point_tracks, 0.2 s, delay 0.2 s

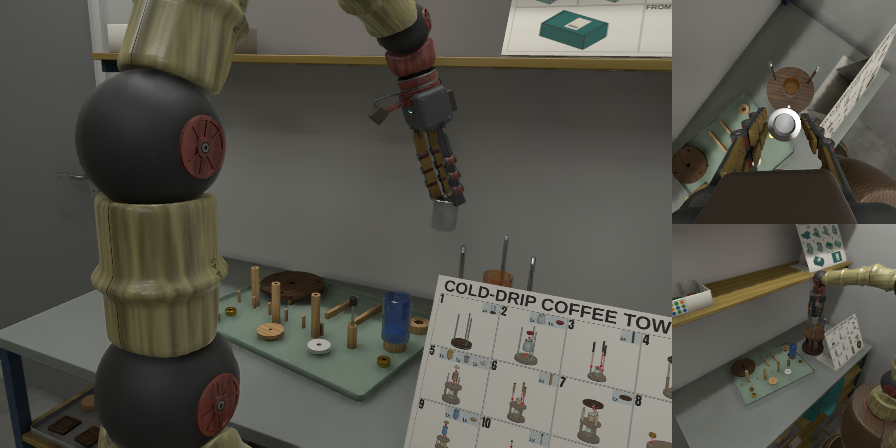R 194 -60 917, 33 88 35, 23 28 -93, 54. Base. Camera 1397, 2 -96 -28
0: (428.9, 122.7, 0.874)
1: (438.3, 183.6, 0.951)
2: (456.7, 193.2, 0.882)
base: (0.000, 0.000, 0.000)

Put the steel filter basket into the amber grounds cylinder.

0: (480.2, 142.0, 0.884)
1: (487.7, 201.3, 0.956)
2: (507.1, 210.4, 0.896)
